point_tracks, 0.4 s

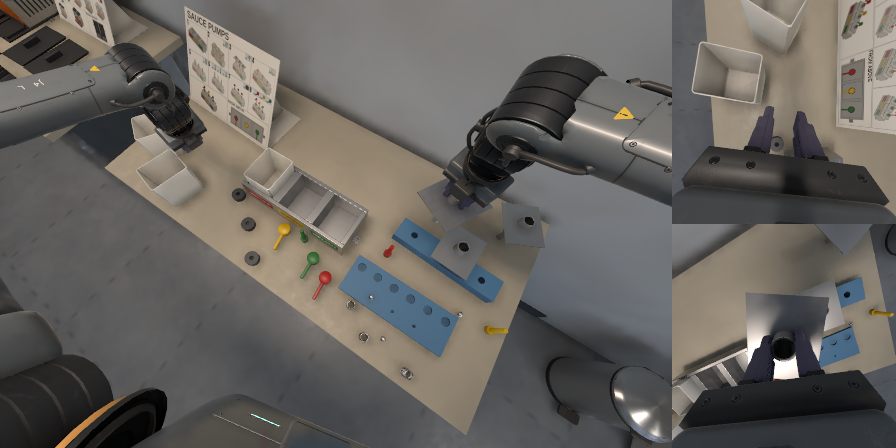R 256 -58 537, 13 25 96, 66 70 -27, 31. L -398 -224 705, -30 2 95, 73 -64 24, 30. Base. Head 19 69. Camera 784, 0 -36 -93
0: (481.0, 169.4, 0.422)
1: (447.6, 187.3, 0.544)
2: (466.5, 203.5, 0.531)
10: (178.3, 125.0, 0.591)
11: (198.2, 136.6, 0.711)
12: (182.7, 146.8, 0.699)
base: (0.000, 0.000, 0.000)
head: (0.330, 1.198)

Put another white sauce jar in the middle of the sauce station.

0: (481.2, 169.2, 0.422)
1: (449.3, 188.5, 0.542)
2: (465.0, 202.0, 0.531)
10: (148.5, 122.0, 0.612)
11: (168.0, 123.6, 0.725)
12: (151.3, 132.0, 0.714)
head: (0.329, 1.195)
